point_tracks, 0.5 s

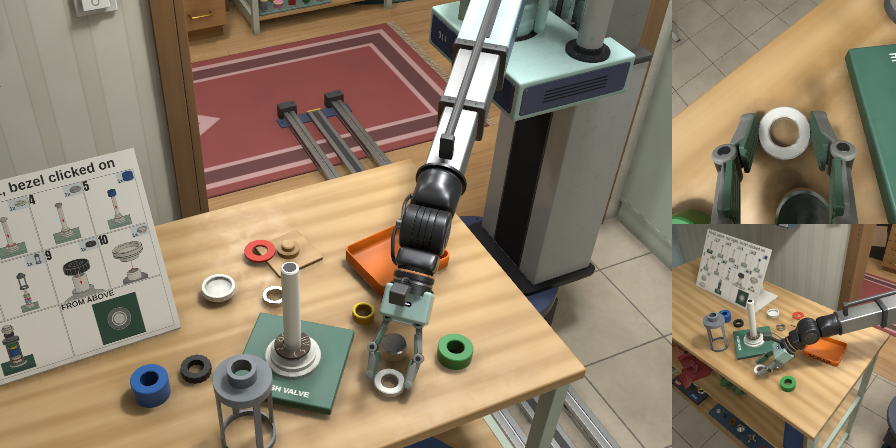R 83 229 1249, -24 97 -9, -95 -22 23, 45. Camera 1021, 1 -75 -66
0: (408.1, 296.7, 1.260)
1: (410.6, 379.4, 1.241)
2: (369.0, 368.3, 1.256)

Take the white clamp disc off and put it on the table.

0: (407.9, 298.8, 1.263)
1: (416.6, 382.9, 1.243)
2: (362.9, 368.6, 1.262)
